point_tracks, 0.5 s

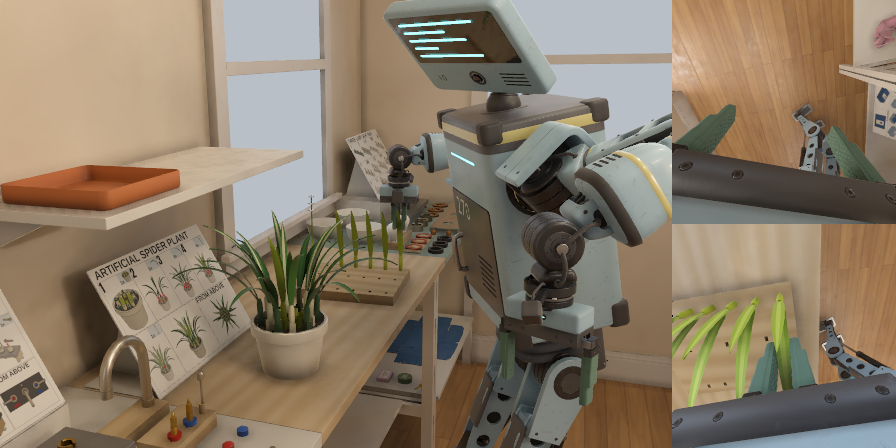R 190 4 2045, 2 97 23, 98 3 -21, 15. L 299 226 969, 2 97 22, -70 -14 70, 110. Base. Camera 686, -2 -97 -24
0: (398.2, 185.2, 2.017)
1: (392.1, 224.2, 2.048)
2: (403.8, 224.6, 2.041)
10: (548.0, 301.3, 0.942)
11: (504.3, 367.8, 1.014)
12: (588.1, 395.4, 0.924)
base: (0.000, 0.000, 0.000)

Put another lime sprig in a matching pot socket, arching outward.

0: (398.4, 177.2, 2.011)
1: (393.5, 216.5, 2.042)
2: (402.9, 216.8, 2.035)
